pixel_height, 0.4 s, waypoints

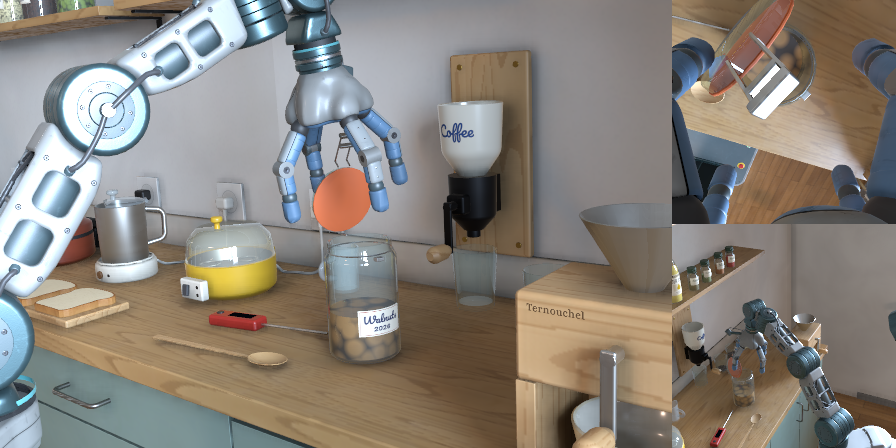R 5 154 991, 15 98 10, 47 2 -88, 141, tips 0 -81 158, 80 0 158, 0 80 157, -80 0 158. Camera 389, -1 20 98, 100 6 0

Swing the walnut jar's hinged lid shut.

R372214205493500509499t500501500i500500500m500500501r500500500
